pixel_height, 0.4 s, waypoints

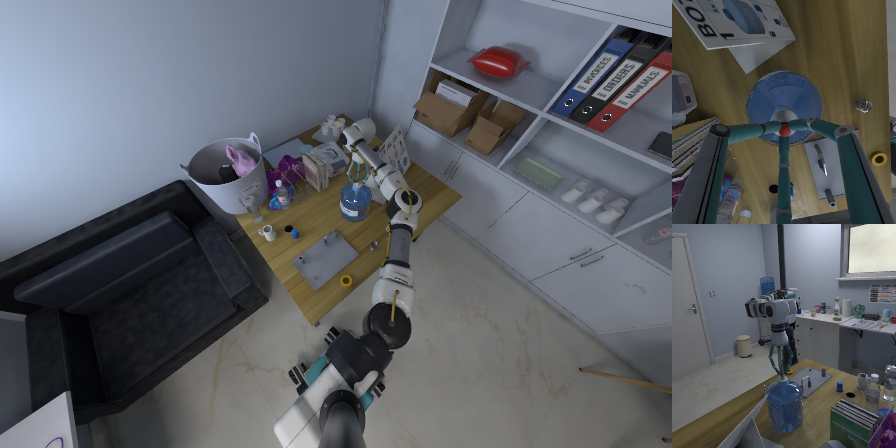R 110 853 804, 0 100 0, -10 0 -100, 12, tips 0 -11 198, 11 7 199, -11 7 199. Base. Head -43 57. Camera 1121, 0 85 53, 100 0 0

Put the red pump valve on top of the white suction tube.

R357179265500500500488t500508497i486492495m513493494 B500500500
